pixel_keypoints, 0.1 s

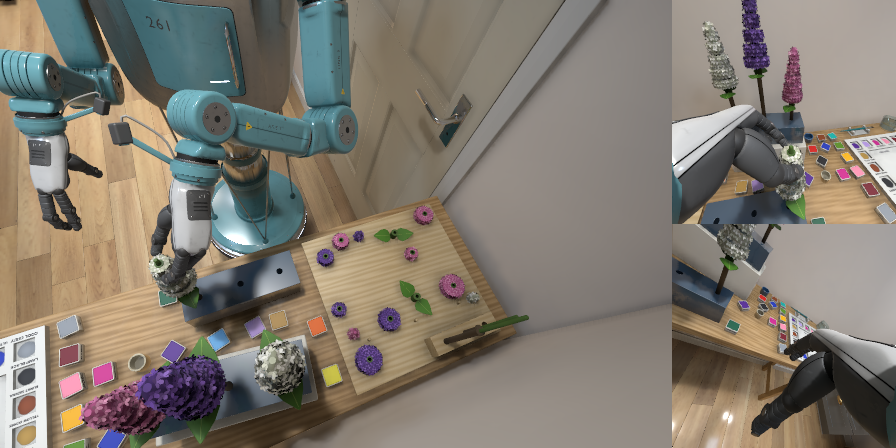R -487 -50 632, -10 44 89, -6 89 -45, 96, tips 15 -12 123, 21 106 124, 4 106 125. L -256 59 484, -62 61 49, -51 -79 34, 20, tips 16 -22 124, 16 -69 125, 7 -45 63. Base. Camera 761, 10 -44 -89

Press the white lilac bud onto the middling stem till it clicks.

L363480501325538502335574499t500501500i500497500m500501504 B500500500
